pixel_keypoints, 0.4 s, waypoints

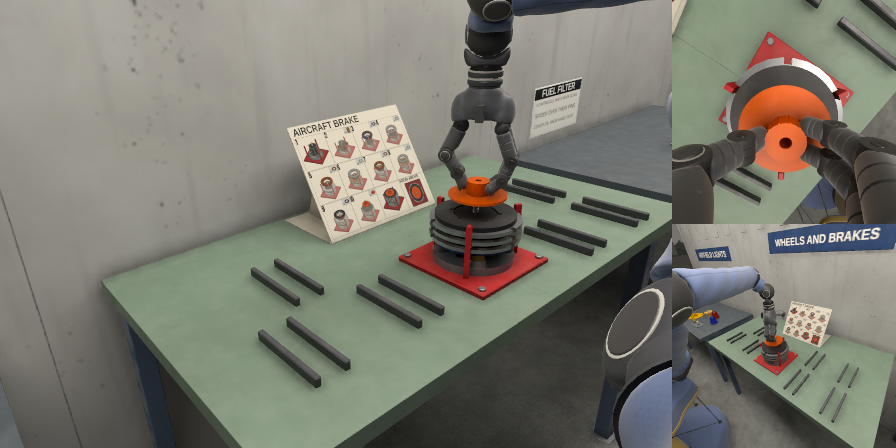R 268 -82 996, 4 91 41, 93 11 -34, 30, tips 0 -27 176, 15 25 177, -15 26 178. Base. Camera 513, -4 -91 -41

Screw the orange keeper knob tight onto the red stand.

R644344502630436500648439505t500514495i500491497m500487496
